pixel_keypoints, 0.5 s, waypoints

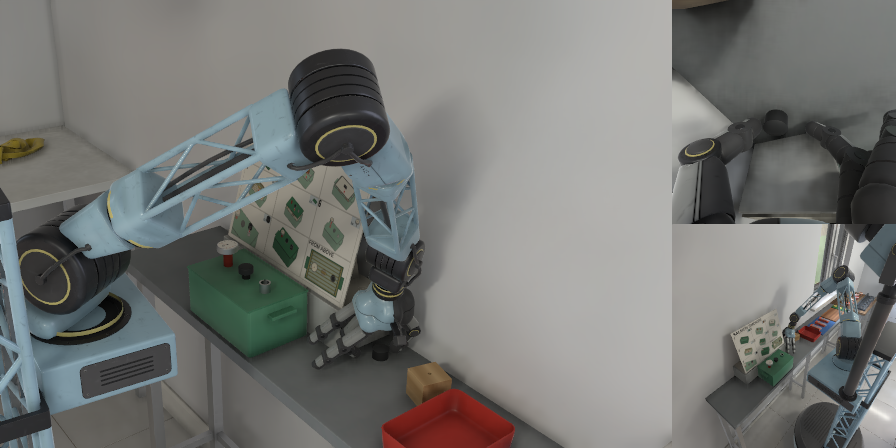R 80 247 1628, -9 71 70, -97 9 -22, 59, tips 0 -43 175, 30 125 157, 0 40 178, -30 123 158. Camera 929, 3 -91 -42

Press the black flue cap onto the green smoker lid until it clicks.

R546626499553679498523685500t500510500i500500500m500491500r500502498
